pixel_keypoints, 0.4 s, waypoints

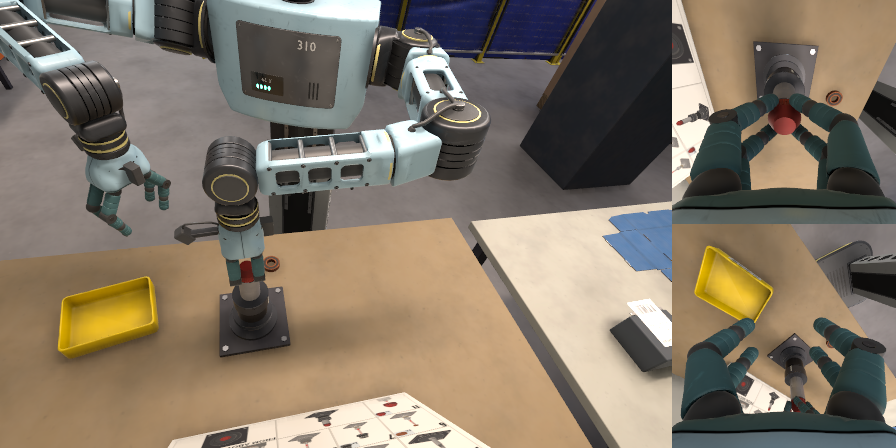R -354 -22 604, -11 68 73, 51 -59 62, 60, tips 19 -38 131, 19 38 131, -19 38 131, -19 -39 131. L -157 81 594, -10 68 73, -27 -73 63, 10, tips 20 13 130, 19 -13 130, -19 -13 131, -19 14 131. Base. Camera 1544, 11 -68 -73

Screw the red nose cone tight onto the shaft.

R277397500281501497322461503i500500500m500500500r500500500 L404498499414560494407573504t499492497i500515493m500516493r500482492
